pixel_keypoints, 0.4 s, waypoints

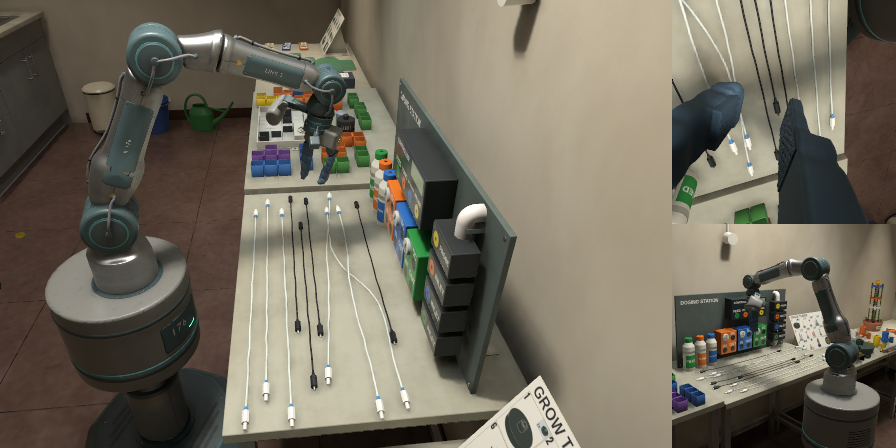R -76 -132 1274, -23 78 59, -91 -38 15, 34. Base. Camera 849, 1 -83 -56

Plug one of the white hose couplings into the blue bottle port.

R502382613500439608482432597 B500500500
